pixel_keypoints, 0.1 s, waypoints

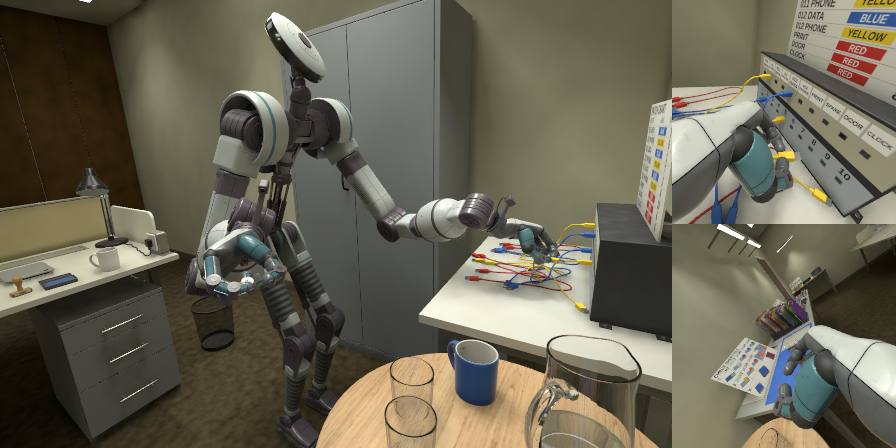R -112 100 499, 68 45 -58, -71 21 -67, 6, tips 24 39 133, 26 77 136, 9 54 93. L 614 108 942, 45 81 -38, -81 19 -56, 1, tips 24 -43 133, 27 -72 135, 9 -56 78. Base. Camera 1251, -7 -97 -24

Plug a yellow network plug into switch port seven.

R389538500435592502417603496t500500500i500499500m500500500 L690512504720560525720558523t503481490i504517490m500500500 B500500499
